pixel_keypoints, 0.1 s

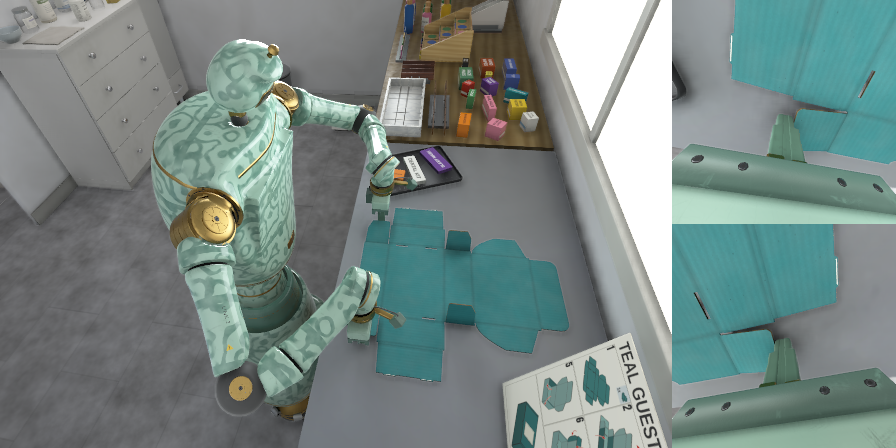R 65 273 994, 8 68 73, -18 73 -66, 0. L 139 -14 1267, 7 69 72, -17 72 -68, 0. Base. Camera 927, -7 -70 -72

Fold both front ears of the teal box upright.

R524623496526655499525670494 L545446493544493493544486493
